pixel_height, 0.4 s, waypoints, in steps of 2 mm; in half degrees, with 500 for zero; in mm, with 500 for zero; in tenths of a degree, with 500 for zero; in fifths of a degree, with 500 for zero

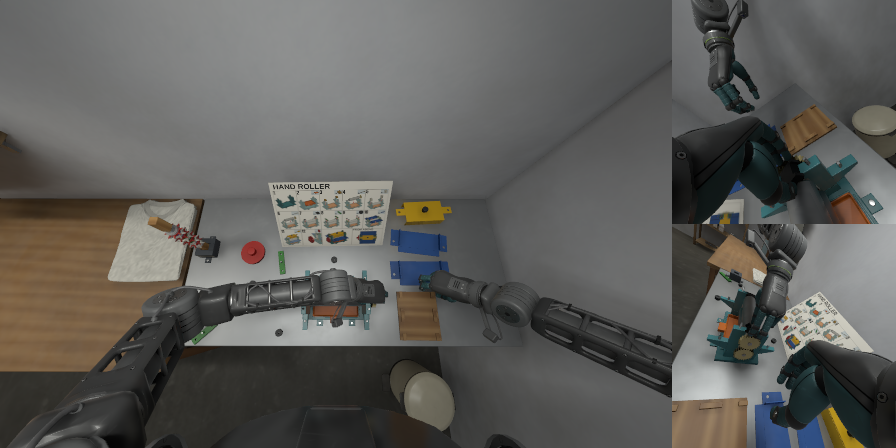R 293 718 60, -1 100 0, -84 -1 54, 33, tips 15 23 124, 24 70 125, 6 71 125, -10 41 66. L 106 766 41, 2 100 -1, -100 2 -2, 31, tips 14 -24 124, 24 -69 125, 7 -70 125, -10 -42 56. Base. Head 0 69. Camera 1723, 0 93 36, 100 0 0

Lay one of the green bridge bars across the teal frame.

Rt500500500i500500500r500500500 L353287495500498500502t501501500i500498500m500500500r500502509 B500500500
